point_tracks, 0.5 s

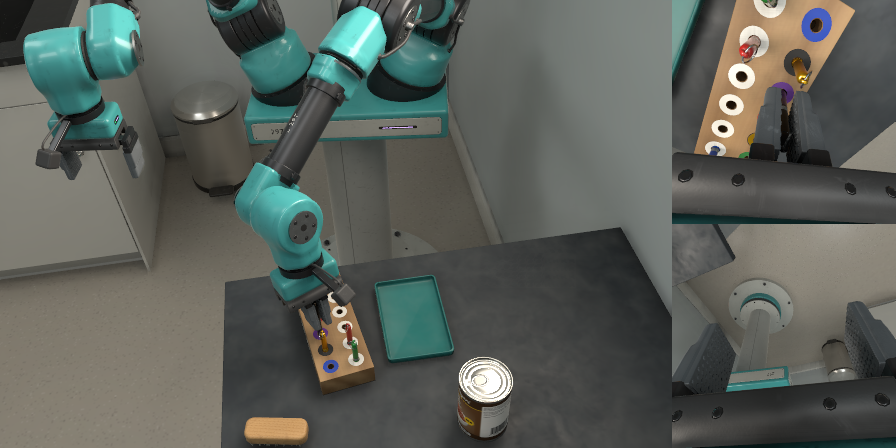R -363 -91 1100, 10 72 69, -99 2 12, 94. L -30 147 1123, 22 82 53, -86 42 -29, 9. Camera 968, -10 -71 -69
0: (76.6, 101.0, 1.017)
1: (138.4, 163.8, 1.093)
2: (69.3, 165.9, 1.107)
10: (298.1, 255.6, 1.059)
11: (308.5, 319.1, 1.119)
12: (324.4, 310.7, 1.127)

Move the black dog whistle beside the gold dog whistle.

10: (300.6, 267.2, 1.077)
11: (313.0, 327.8, 1.138)
12: (323.8, 322.0, 1.144)
